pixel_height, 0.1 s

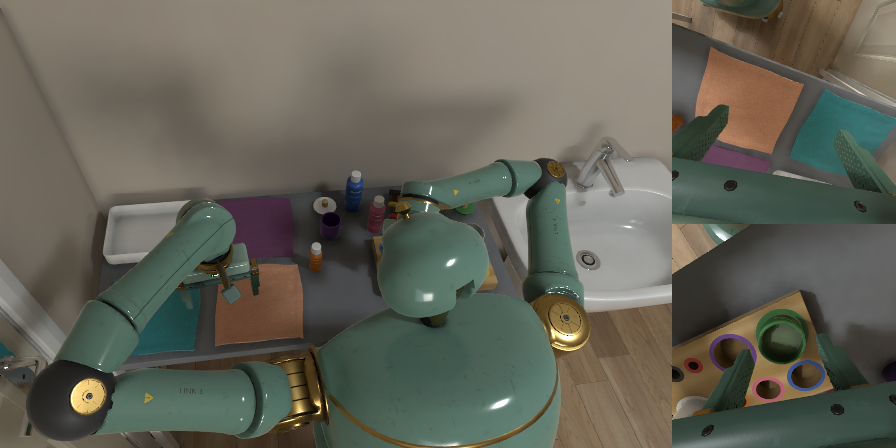R 200 908 609, 0 100 0, -100 0 8, 66. L -163 815 461, 0 100 0, -96 0 -27, 110. Base. Camera 996, 5 79 62, 100 -6 0

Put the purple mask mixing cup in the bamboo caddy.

R394251105500502500500 B500500500
